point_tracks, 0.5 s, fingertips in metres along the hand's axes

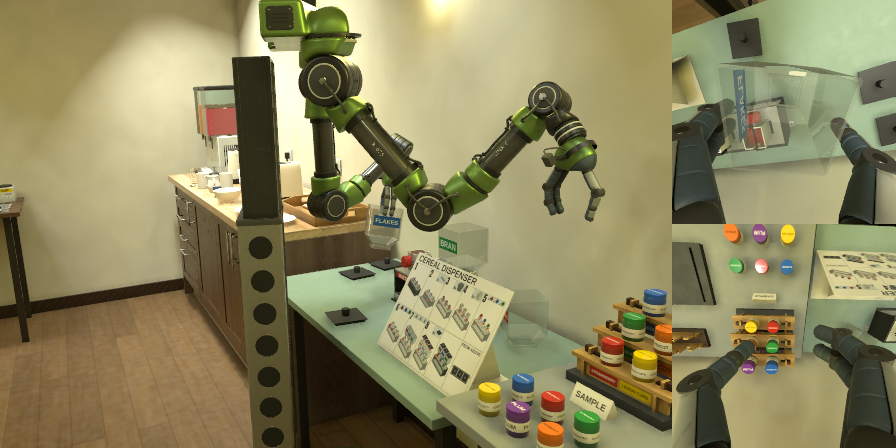R 498 -29 1298, 4 97 23, -51 -18 84, 65, tips 0 -41 145, 12 40 146, -12 40 146. L 174 -47 2184, -15 99 5, -11 -7 99, 105, tips 0 62 146, 12 -61 147, -12 -61 146. Base. Camera 1494, -4 -98 -22
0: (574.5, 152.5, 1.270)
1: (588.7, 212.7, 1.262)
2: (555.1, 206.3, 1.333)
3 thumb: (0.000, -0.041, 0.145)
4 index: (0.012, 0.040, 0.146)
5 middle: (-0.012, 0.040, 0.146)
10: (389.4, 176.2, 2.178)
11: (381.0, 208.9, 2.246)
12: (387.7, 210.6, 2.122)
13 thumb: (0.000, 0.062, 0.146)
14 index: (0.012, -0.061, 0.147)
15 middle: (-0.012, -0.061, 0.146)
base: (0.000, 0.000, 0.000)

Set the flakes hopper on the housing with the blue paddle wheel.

4 index: (0.012, 0.041, 0.146)
5 middle: (-0.012, 0.041, 0.146)
10: (408.4, 167.8, 2.095)
11: (407.3, 201.8, 2.163)
12: (400.4, 203.7, 2.059)
13 thumb: (0.000, 0.042, 0.148)
14 index: (0.012, -0.041, 0.149)
15 middle: (-0.012, -0.039, 0.148)
